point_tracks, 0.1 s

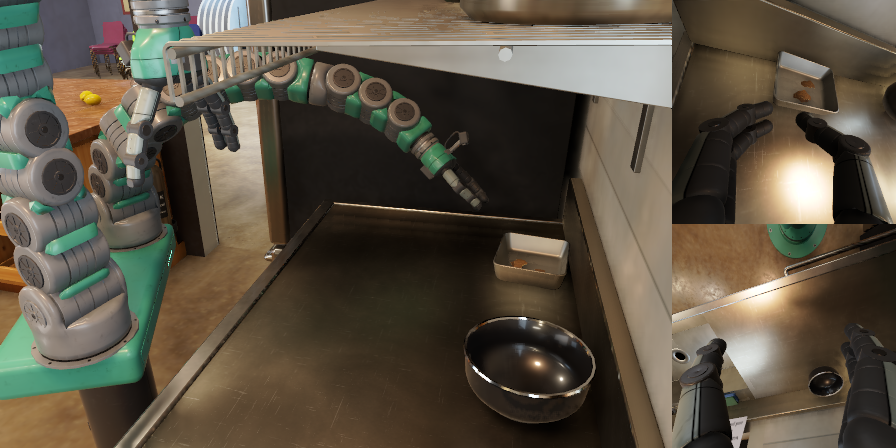R -183 -84 635, 4 91 42, 51 -38 77, 126, tips 0 -75 146, 12 74 147, -12 74 147. L 298 -49 1111, 64 74 -19, -39 11 -91, 25, tips 0 22 146, 12 -20 147, -12 -20 147. Camera 1448, -4 -91 -42
0: (166.9, 50.3, 0.585)
1: (135.6, 172.1, 0.579)
2: (224.9, 138.5, 0.692)
3: (0.000, -0.075, 0.146)
4: (0.012, 0.074, 0.147)
5: (-0.012, 0.074, 0.147)
10: (437.2, 159.1, 1.133)
11: (474.0, 200.6, 1.090)
12: (477.1, 199.1, 1.131)
13: (0.000, 0.022, 0.146)
14: (0.012, -0.020, 0.147)
15: (-0.012, -0.020, 0.147)

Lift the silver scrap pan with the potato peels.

0: (166.9, 50.3, 0.585)
1: (135.4, 172.1, 0.579)
2: (224.8, 138.5, 0.691)
10: (445.1, 169.0, 1.142)
11: (485.5, 206.9, 1.093)
12: (488.4, 205.5, 1.134)
14: (0.012, -0.021, 0.147)
15: (-0.012, -0.021, 0.147)
